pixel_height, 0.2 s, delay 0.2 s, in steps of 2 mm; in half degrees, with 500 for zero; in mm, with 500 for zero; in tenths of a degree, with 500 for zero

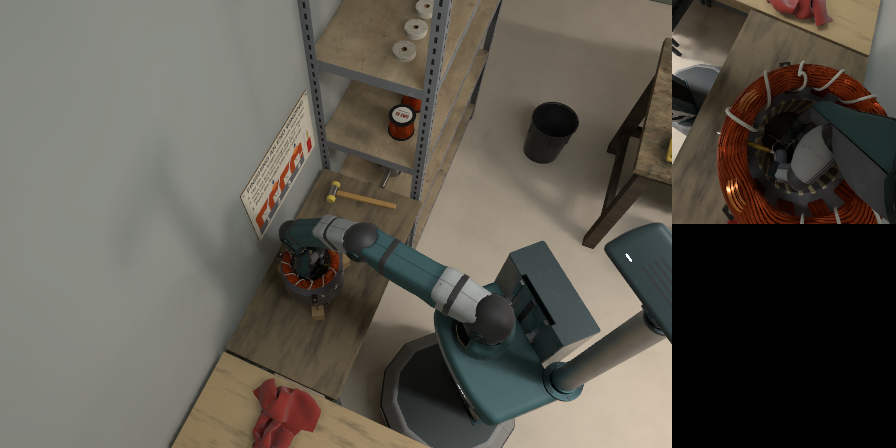R -151 1623 701, 56 76 33, -47 62 -63, 5, tips 18 33 106, 18 61 108, 6 43 74. Base. Camera 2517, -5 88 47, 100 6 0

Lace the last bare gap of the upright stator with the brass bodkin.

R325266447496504494501t500500500i500501500m500500500 B500500500
